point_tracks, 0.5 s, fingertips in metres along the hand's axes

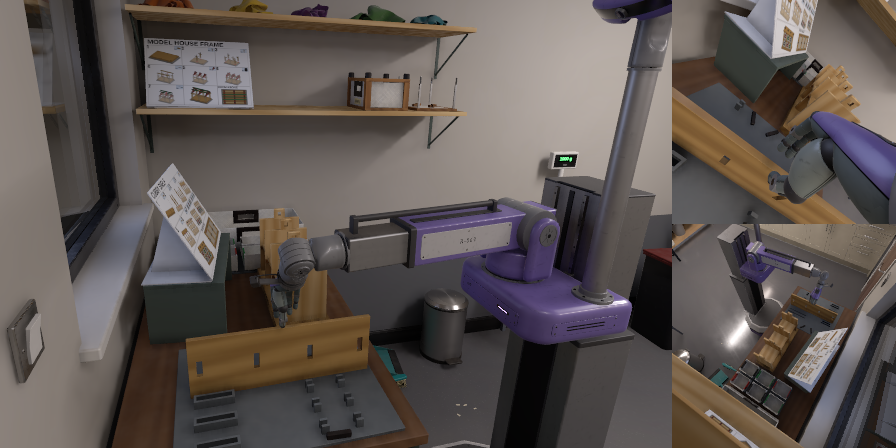R -135 227 1092, -3 95 31, -30 -30 90, 30, tips 15 25 122, 21 70 123, 4 70 123, -13 71 120, -28 73 108. Base. Camera 757, 3 -95 -31
0: (278.8, 271.1, 1.055)
1: (281.4, 321.4, 1.070)
2: (277.5, 311.3, 1.115)
3 thumb: (0.015, 0.025, 0.122)
4 index: (0.021, 0.070, 0.123)
5 middle: (0.004, 0.070, 0.123)
6 ring: (-0.013, 0.071, 0.120)
7 little: (-0.028, 0.073, 0.108)
base: (0.000, 0.000, 0.000)

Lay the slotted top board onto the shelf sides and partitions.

0: (278.7, 287.0, 1.068)
1: (281.3, 336.5, 1.083)
2: (277.4, 325.9, 1.128)
